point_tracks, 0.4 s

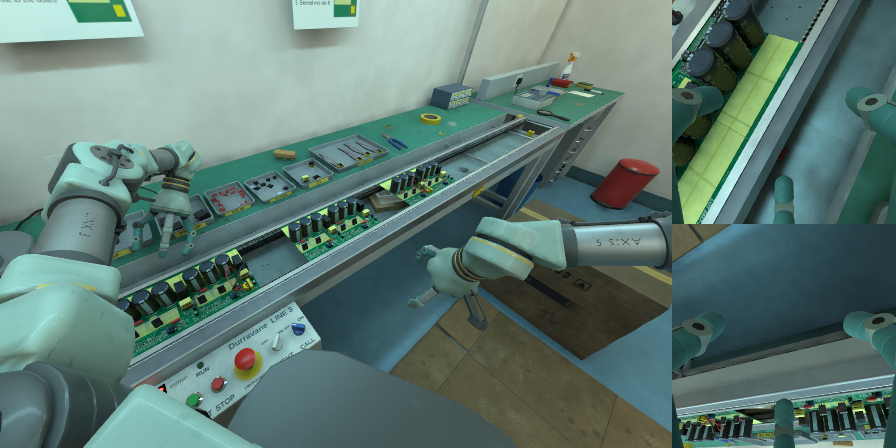R 208 135 565, -10 43 90, -95 -32 5, 100, tips 0 -58 147, 50 29 147, -50 29 147. L -433 63 634, -15 99 -8, -98 -16 -8, 103, tips 0 60 147, 52 -30 146, -51 -30 147. Base. Head 22 42. Camera 601, 2 -74 -67
0: (457.2, 269.1, 0.457)
1: (454.7, 292.6, 0.562)
2: (402.6, 274.7, 0.568)
3: (0.000, -0.058, 0.147)
4: (0.050, 0.029, 0.147)
5: (-0.050, 0.029, 0.147)
10: (171.5, 201.4, 0.644)
11: (136.0, 244.6, 0.629)
12: (187.2, 252.0, 0.639)
13: (0.000, 0.060, 0.147)
14: (0.052, -0.030, 0.146)
15: (-0.051, -0.030, 0.147)
base: (0.000, 0.000, 0.000)
head: (0.385, 0.734)

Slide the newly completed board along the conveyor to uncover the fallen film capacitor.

0: (457.6, 269.3, 0.457)
1: (454.9, 292.7, 0.562)
2: (402.8, 274.8, 0.568)
4: (0.051, 0.028, 0.147)
10: (175.0, 211.7, 0.665)
11: (140.5, 253.8, 0.649)
12: (190.2, 260.8, 0.660)
14: (0.052, -0.029, 0.146)
head: (0.384, 0.734)
